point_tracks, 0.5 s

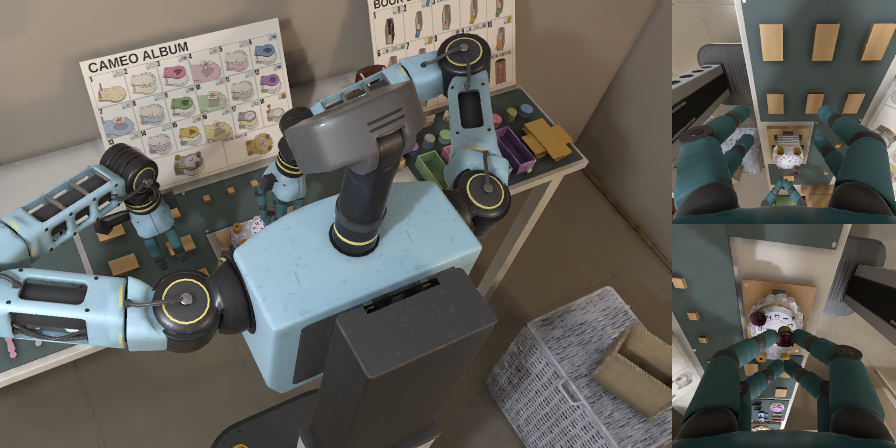R -122 -17 1362, -29 65 70, 55 71 -43, 12, tips 18 -13 131, 19 15 131, -19 6 128, -19 -6 128. L -312 32 1257, 4 52 85, -45 -75 48, 70, tips 19 43 131, 19 -43 131, -19 -43 131, -19 43 131. Base. Camera 1204, 12 -59 -80
0: (287.7, 171.5, 1.277)
1: (268.9, 208.7, 1.369)
2: (277.3, 220.2, 1.355)
3: (0.018, -0.013, 0.131)
4: (0.019, 0.015, 0.131)
5: (-0.019, 0.006, 0.128)
6: (-0.019, -0.006, 0.128)
10: (145.5, 204.7, 1.155)
11: (155.4, 222.1, 1.279)
12: (171.6, 259.9, 1.235)
13: (0.019, 0.043, 0.131)
14: (0.019, -0.043, 0.131)
15: (-0.019, -0.043, 0.131)
16: (-0.019, 0.043, 0.131)
base: (0.000, 0.000, 0.000)

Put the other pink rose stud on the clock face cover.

0: (288.9, 181.2, 1.281)
1: (272.5, 222.4, 1.366)
2: (279.5, 228.5, 1.360)
3: (0.019, -0.003, 0.126)
4: (0.019, -0.001, 0.124)
5: (-0.019, -0.002, 0.124)
6: (-0.019, 0.002, 0.124)
10: (145.3, 204.7, 1.155)
11: (155.2, 222.1, 1.279)
12: (171.4, 259.8, 1.236)
14: (0.019, -0.043, 0.132)
